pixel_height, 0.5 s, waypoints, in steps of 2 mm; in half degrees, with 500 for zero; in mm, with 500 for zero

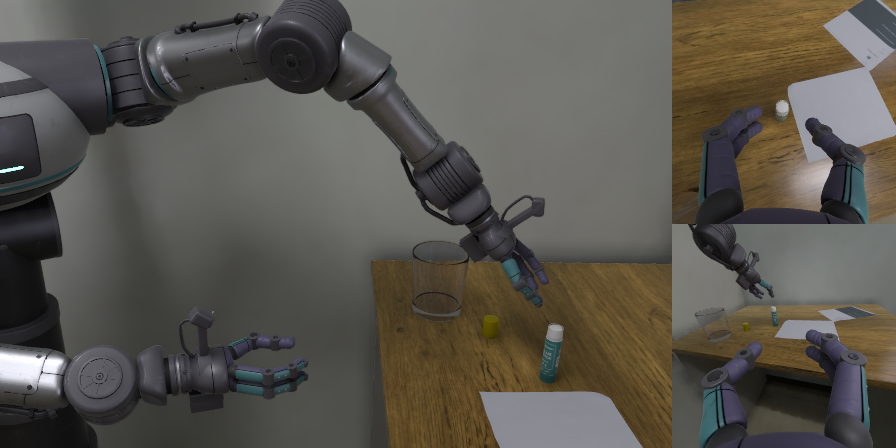R -40 360 522, 96 0 29, 29 0 -96, 36, tips 0 -24 96, 8 23 97, -8 23 97. L 241 361 668, 64 74 -20, -30 0 -95, 36, tips 0 24 96, 8 -23 97, -8 -23 97. Camera 1257, 0 39 92, 100 -1 0

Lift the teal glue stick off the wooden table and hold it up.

R290356449500500500501t500499500i500500500m500500500 L541301440500500500494t500498500i500502500m500502500
